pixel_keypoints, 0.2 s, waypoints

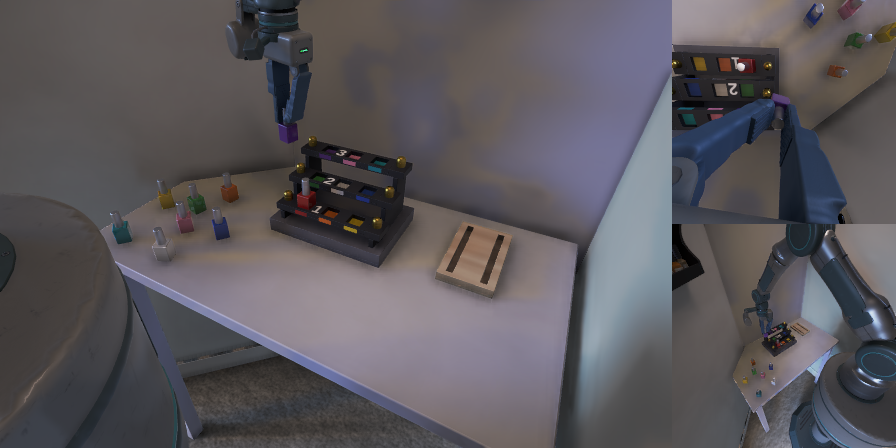R -95 -202 735, -2 79 61, -71 -44 55, 14. Camera 475, -1 -81 -59

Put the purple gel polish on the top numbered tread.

R469219481476328486465322478
